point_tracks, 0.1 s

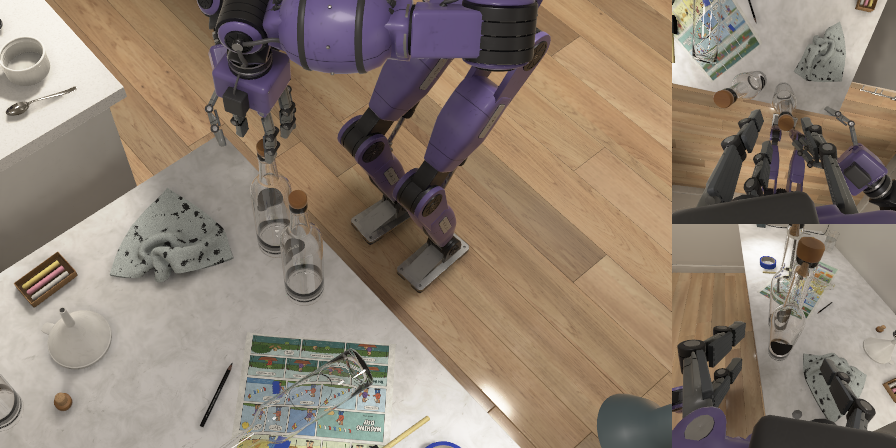R -143 -161 1623, 23 96 13, -96 25 -15, 112. L -121 -146 1440, 1 51 86, -90 -36 23, 52. Camera 1526, -1 -52 -86
0: (238.2, 66.3, 1.607)
1: (290.6, 123.9, 1.632)
2: (218.9, 141.6, 1.613)
10: (252.3, 81.5, 1.337)
11: (238.7, 122.8, 1.448)
12: (279.2, 138.5, 1.432)

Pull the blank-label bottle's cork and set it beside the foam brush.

0: (239.9, 74.5, 1.608)
1: (292.1, 131.9, 1.634)
2: (220.5, 149.6, 1.615)
